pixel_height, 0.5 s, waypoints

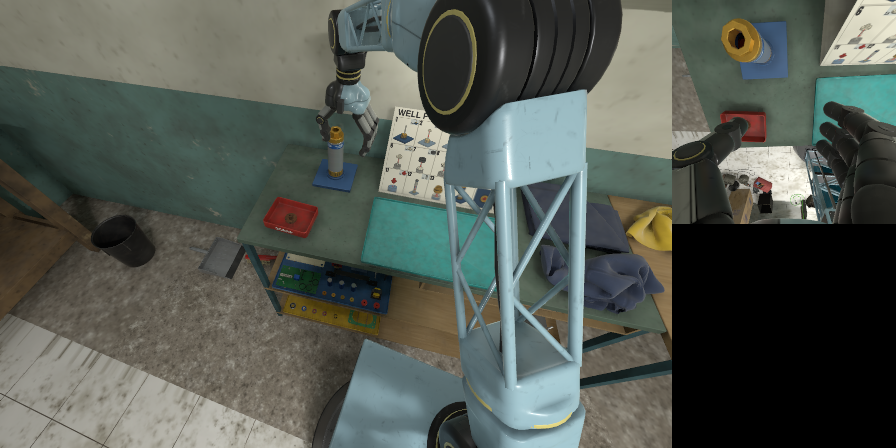R 30 519 692, 0 100 0, 94 0 -33, 99, tips 0 -62 176, 30 60 178, 0 61 178, -30 60 178. Camera 791, 0 81 59, 100 0 0

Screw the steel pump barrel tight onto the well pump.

done
